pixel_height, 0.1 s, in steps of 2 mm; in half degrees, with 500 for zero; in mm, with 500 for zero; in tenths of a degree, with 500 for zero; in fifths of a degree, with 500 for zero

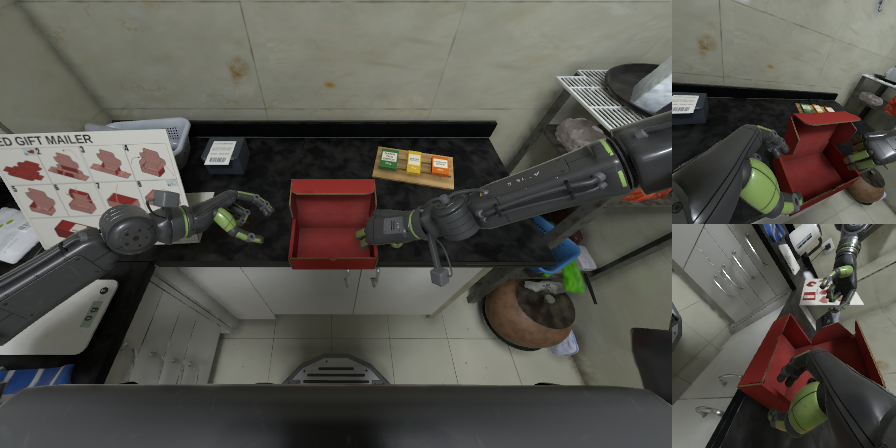R 103 536 317, 2 94 33, -100 -1 8, 38, tips 15 20 124, 23 72 126, 6 73 125, -10 40 66, -21 39 59. L -160 448 313, 76 65 -7, -9 0 -100, 57, tips 15 -11 124, 24 -83 125, 6 -83 125, -10 -40 66, -21 -39 60. Base. Head 0 55. Camera 1413, 0 82 57, 100 0 0

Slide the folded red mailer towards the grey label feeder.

R375245431500500500492t500503500i500495500m500495500r500500500l500500500 L261223482500500500501t500500500i500500500m500500500r500500500l500500500 B500500500
